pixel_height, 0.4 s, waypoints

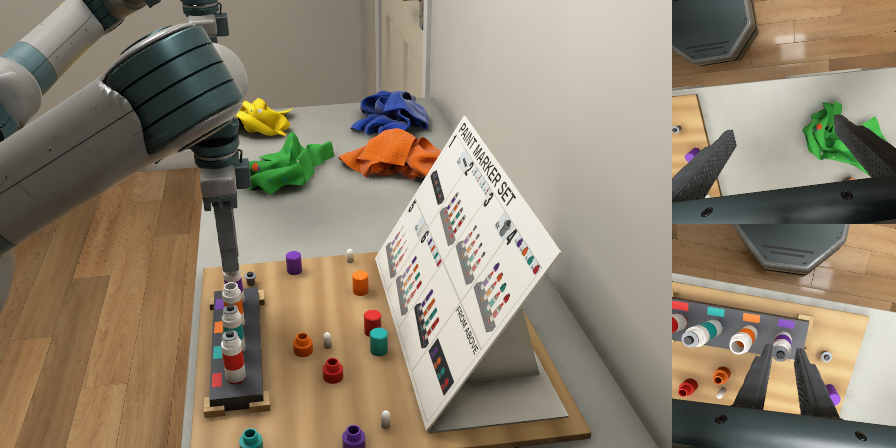R -189 622 976, 0 100 0, -14 0 99, 28. L -255 502 1347, 0 100 0, -16 0 99, 128. Camera 746, -2 50 86, 100 4 0

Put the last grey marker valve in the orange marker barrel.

R235231144500500500500 L211098243500500500500
